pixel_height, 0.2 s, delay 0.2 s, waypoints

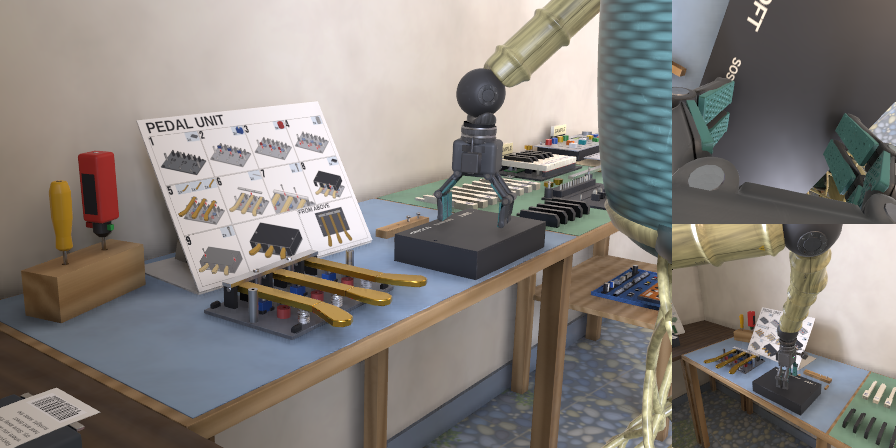R 257 365 1426, -1 100 0, 90 1 -44, 100. Camera 432, 0 26 97, 100 0 0

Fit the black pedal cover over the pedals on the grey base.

R472205088507519491492
